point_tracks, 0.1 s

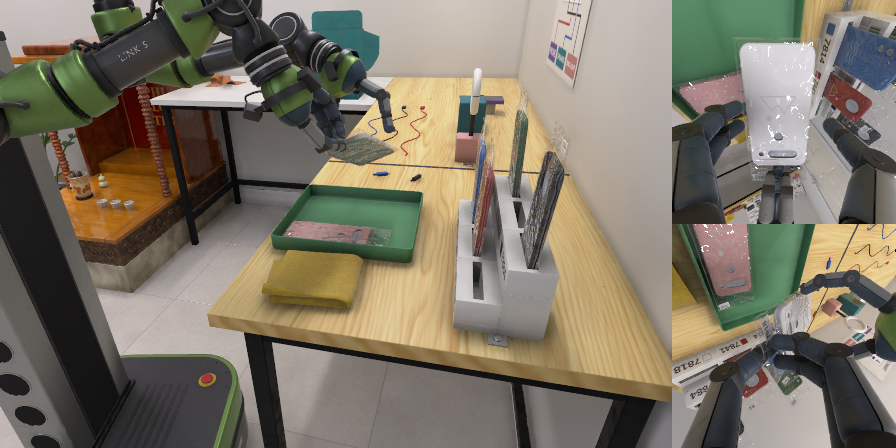R 2 -138 682, 58 36 73, -4 -88 47, 0, tips 0 -14 148, 12 -4 134, -12 -5 133. L 45 -152 761, 31 95 -7, 81 -30 -49, 87, tips 0 53 145, 12 -52 147, -12 -52 146. Base. Camera 1203, -4 -88 -47
0: (285.7, 90.0, 0.594)
1: (336.4, 139.9, 0.677)
2: (335.8, 129.9, 0.687)
3: (0.000, -0.014, 0.148)
4: (0.012, -0.004, 0.134)
5: (-0.012, -0.005, 0.133)
10: (339.1, 72.9, 0.770)
11: (387.2, 123.4, 0.735)
12: (335.5, 148.1, 0.788)
13: (0.000, 0.053, 0.145)
14: (0.012, -0.052, 0.147)
15: (-0.012, -0.052, 0.146)
base: (0.000, 0.000, 0.000)

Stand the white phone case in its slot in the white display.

3: (0.000, 0.005, 0.140)
4: (0.012, -0.017, 0.124)
5: (-0.012, -0.016, 0.124)
10: (337.0, 66.2, 0.770)
11: (385.0, 116.5, 0.735)
12: (333.2, 141.5, 0.789)
